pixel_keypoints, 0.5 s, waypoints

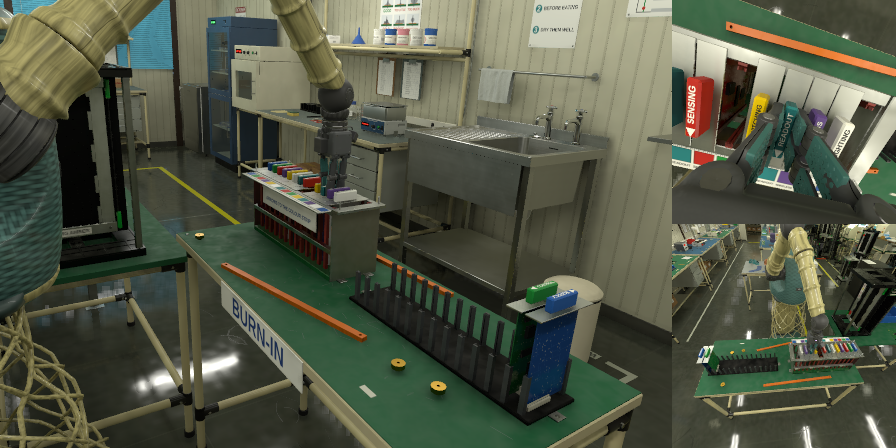R -9 -92 1336, -4 95 32, 54 29 -79, 12. Base. Camera 538, 4 -95 -32

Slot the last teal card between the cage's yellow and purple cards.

R497372499491439503501445494 B500500500
